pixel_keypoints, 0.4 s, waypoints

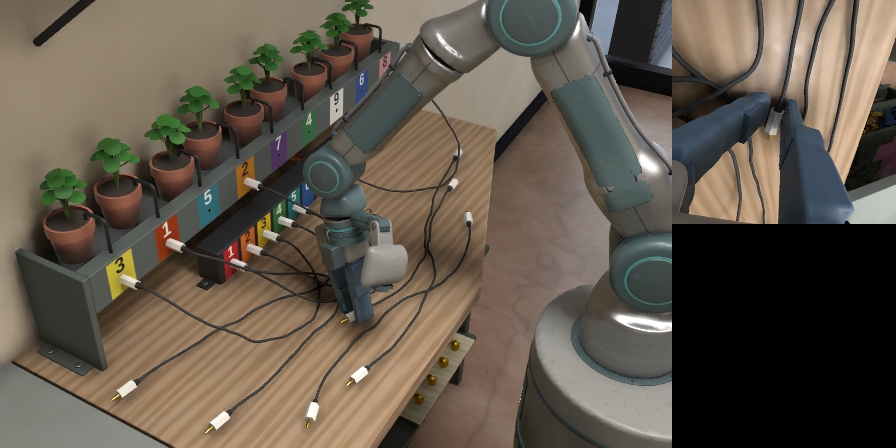R 41 142 1299, 17 91 38, 60 21 -78, 17. Base. Camera 886, 1 -81 -58

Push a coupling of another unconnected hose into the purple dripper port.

R513532501522630496530635506 B500500500
